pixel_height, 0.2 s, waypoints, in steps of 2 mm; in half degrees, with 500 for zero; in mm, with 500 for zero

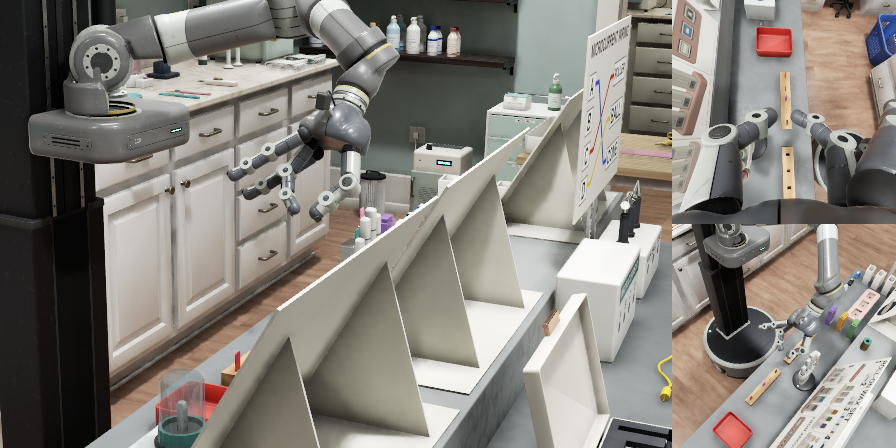R -35 451 1685, -33 77 -55, -89 -6 45, 17, tips 0 -21 175, 30 125 157, 0 19 178, -30 122 159. Camera 1536, 1 27 96, 100 -2 0

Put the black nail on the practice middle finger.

R293231520501500504501t500500500i500500500m500499500r500503497
